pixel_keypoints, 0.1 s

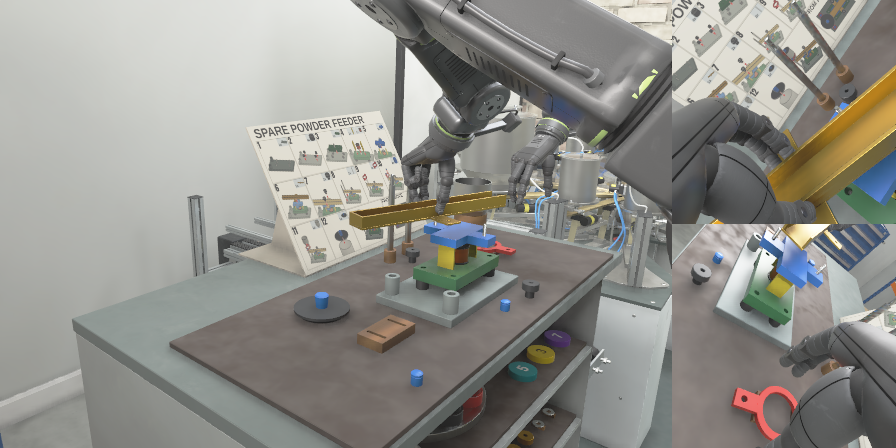R 389 -59 1114, 0 97 26, -85 13 -50, 78, tips 12 -6 105, 20 84 106, 5 85 106, -8 34 55, -19 34 49. L 148 -32 879, 0 96 28, 48 24 -84, 30, tips 13 -19 104, 20 -61 105, 5 -62 105, -8 -36 47, -18 -35 43. Base. Camera 397, 0 -96 -29

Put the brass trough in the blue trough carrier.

R700363500712450501677458498t500500500i500501500m500500500r500500500l500500500 L618340532622456542604450522t503469488i498516496m500514495r500501500l501501501 B500500500
